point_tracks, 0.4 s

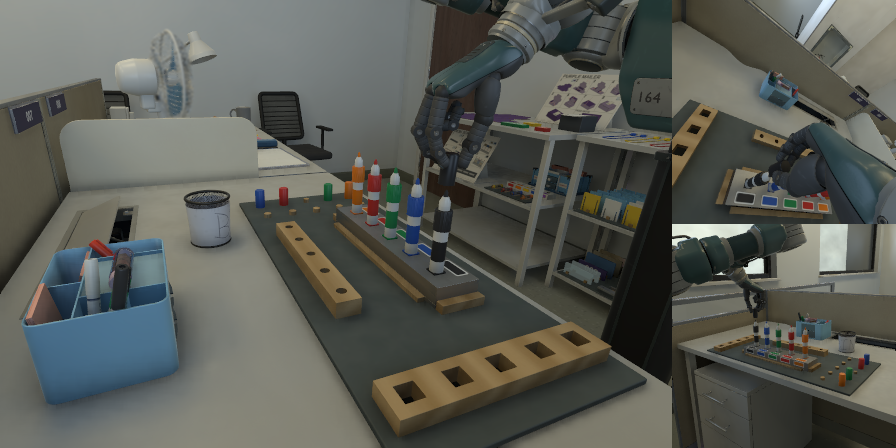R 148 -84 495, -3 93 36, -99 1 -11, 12, tips 15 35 125, 22 62 124, 3 63 122, -10 40 66, -21 39 59. Base. Camera 304, 3 -93 -36
0: (467.5, 51.5, 0.452)
1: (465.3, 156.0, 0.497)
2: (440.7, 155.8, 0.493)
3: (0.015, 0.035, 0.125)
4: (0.022, 0.062, 0.124)
5: (0.003, 0.063, 0.122)
6: (-0.010, 0.040, 0.066)
7: (-0.021, 0.039, 0.059)
base: (0.000, 0.000, 0.000)

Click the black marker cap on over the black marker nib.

0: (467.3, 53.8, 0.452)
1: (460.5, 158.1, 0.496)
2: (445.2, 157.9, 0.494)
3: (0.015, 0.051, 0.120)
4: (0.021, 0.055, 0.121)
5: (0.004, 0.056, 0.120)
6: (-0.010, 0.040, 0.065)
